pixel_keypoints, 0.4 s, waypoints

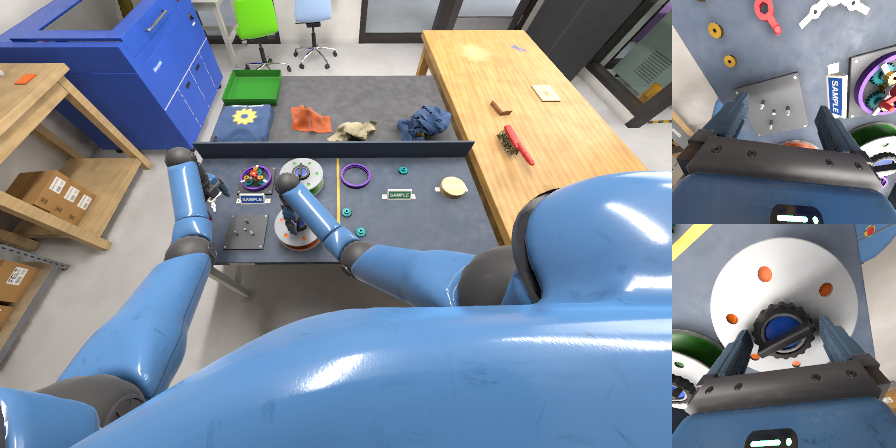R -148 -13 885, 1 48 88, -30 84 -46, 94. L -448 -76 845, 0 48 88, 42 -79 44, 94. Base. Camera 852, 0 -48 -88

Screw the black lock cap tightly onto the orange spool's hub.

R457468500465479494458508505 L364438500 B500500500
